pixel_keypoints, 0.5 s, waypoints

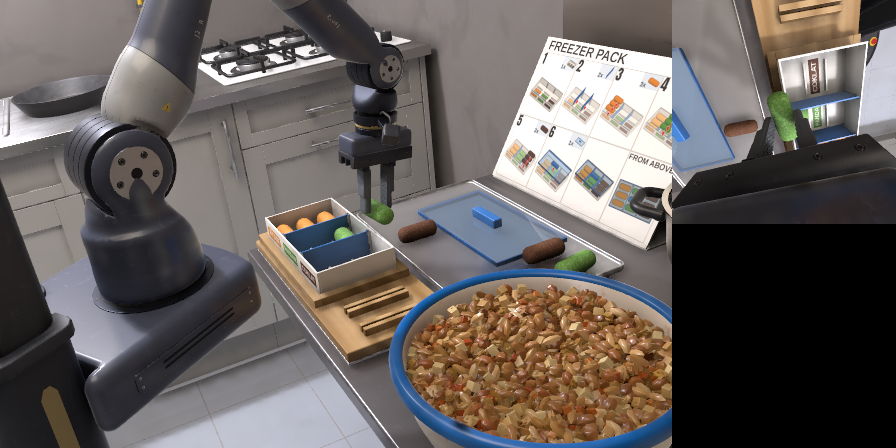R 66 -35 1144, 3 92 38, -87 21 -45, 29. Base. Camera 1347, -14 -89 -43

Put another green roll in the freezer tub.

R472381515478486507455487512 B500500500
